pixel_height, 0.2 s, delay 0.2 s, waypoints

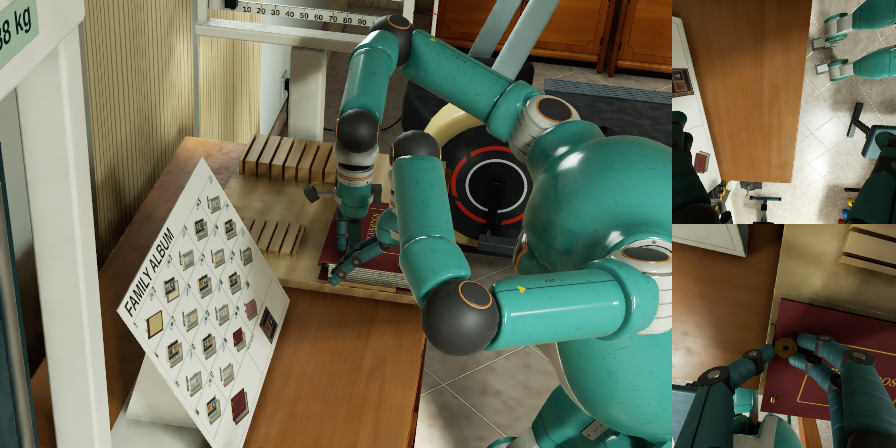R 76 1031 1563, 0 100 0, -9 0 100, 19, tips 0 -18 145, 12 22 145, -12 12 145. L 146 955 1348, -1 100 1, 99 1 -17, 126, tips 0 100 127, 12 -101 130, -12 -100 130. Base. Camera 1104, 3 53 85, 100 -5 0

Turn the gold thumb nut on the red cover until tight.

R348248079500500500504t500499499i500503500m500503500 L399290150i500500500m500500500 B500500500
